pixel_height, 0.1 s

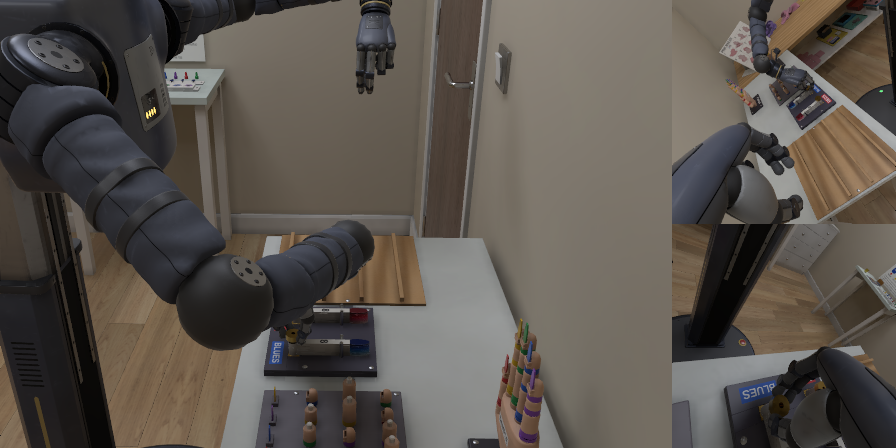R -66 651 900, -1 100 0, -71 0 71, 17, tips 14 31 124, 24 62 125, 6 63 125, -10 42 56, -22 42 51. L 62 364 1351, 0 100 0, 6 0 100, 30, tips 15 -24 124, 24 -69 125, 7 -69 125, -10 -40 66, -21 -39 60. Camera 699, 0 45 89, 100 0 0

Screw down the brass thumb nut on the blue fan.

R292332047500552499485t503513496i499494498m500493498r500500500l501499500 L365083334500500500499t500500500m500500500r500500500l500500500
